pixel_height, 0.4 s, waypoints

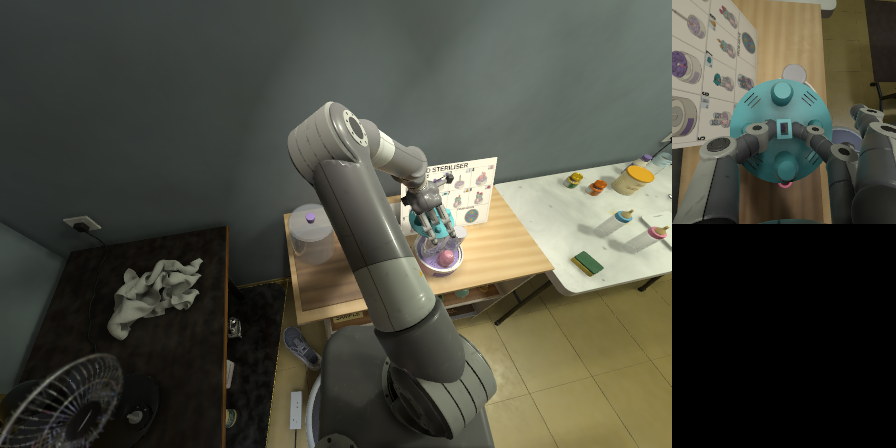R 337 761 570, 50 86 3, 15 -5 -99, 13, tips 0 -19 175, 30 95 176, 0 17 176, -30 95 176. Camera 1034, 0 82 57, 100 0 0

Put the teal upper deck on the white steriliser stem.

R451219267500500500487t500526487i500501500m500461478r500501500
